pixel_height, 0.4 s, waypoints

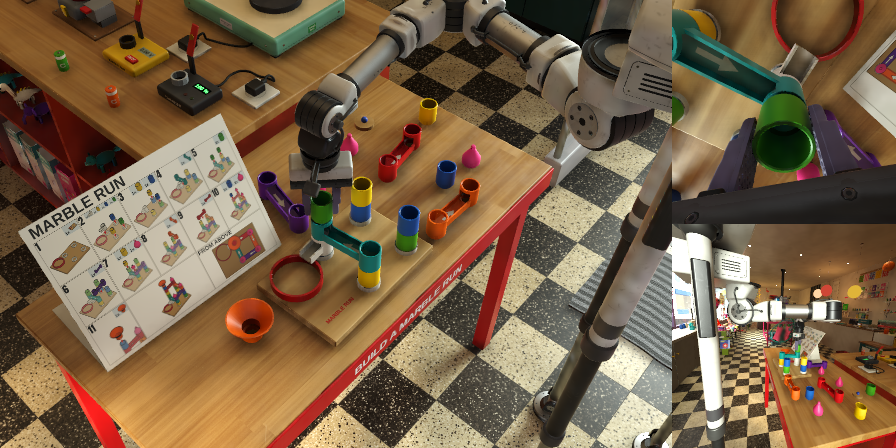R -30 991 931, 0 100 0, -100 0 -7, 41. Base. Camera 1145, 0 74 67, 100 0 0

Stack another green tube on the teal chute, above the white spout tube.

R321209145500500500490 B500501500
